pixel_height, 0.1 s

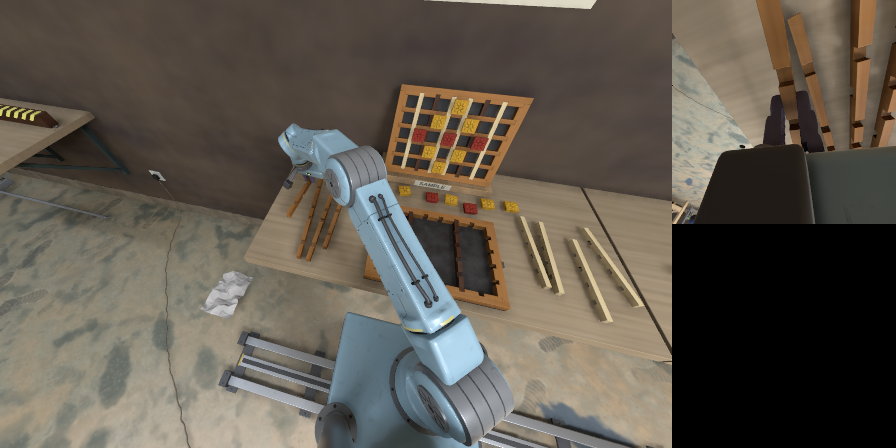R -106 587 639, 8 97 23, 94 0 -34, 13. Base. Camera 656, 0 81 59, 100 0 0

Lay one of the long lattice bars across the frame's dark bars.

R318180077499517500487 B500500500
